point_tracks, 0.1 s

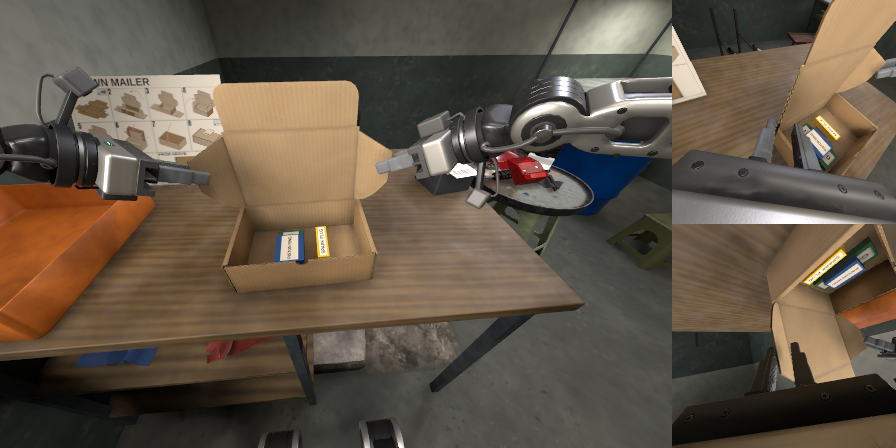R 93 -108 404, -66 5 75, -62 52 -59, 20. L -234 -82 375, 52 -4 85, 79 41 -46, 23. Base. Head -5 42. Camera 375, 0 -74 -67
0: (457.8, 141.2, 0.314)
1: (391.6, 159.0, 0.416)
2: (380.9, 167.1, 0.392)
10: (91.1, 159.9, 0.273)
11: (201.7, 178.1, 0.365)
12: (189.0, 170.3, 0.385)
base: (0.000, 0.000, 0.000)
head: (-0.088, 0.732)

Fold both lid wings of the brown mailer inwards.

0: (467.9, 139.6, 0.328)
1: (396.8, 157.1, 0.422)
2: (388.2, 167.8, 0.391)
10: (78.4, 159.6, 0.281)
11: (192.3, 179.7, 0.362)
12: (182.7, 169.3, 0.388)
head: (-0.087, 0.731)
